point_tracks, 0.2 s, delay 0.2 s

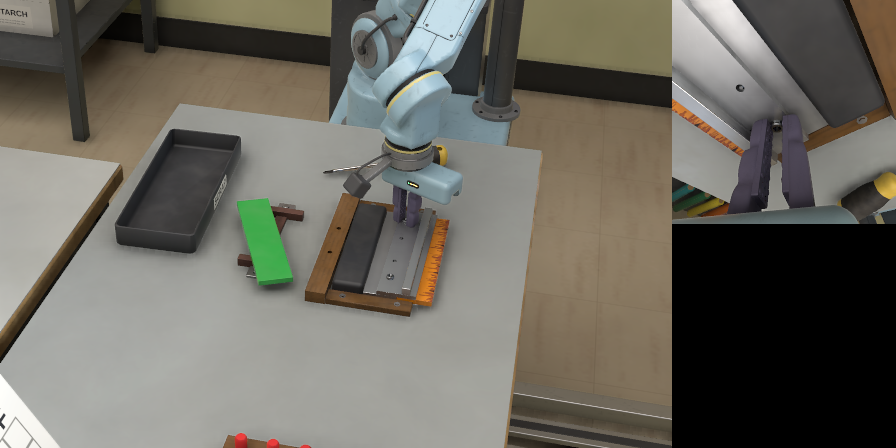R 93 -14 1547, -2 82 58, -81 -35 47, 10. Camera 903, 3 -82 -57
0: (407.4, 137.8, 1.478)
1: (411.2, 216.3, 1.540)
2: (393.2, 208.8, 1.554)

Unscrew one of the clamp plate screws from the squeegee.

0: (407.2, 138.9, 1.477)
1: (411.7, 215.7, 1.543)
2: (392.0, 211.4, 1.550)
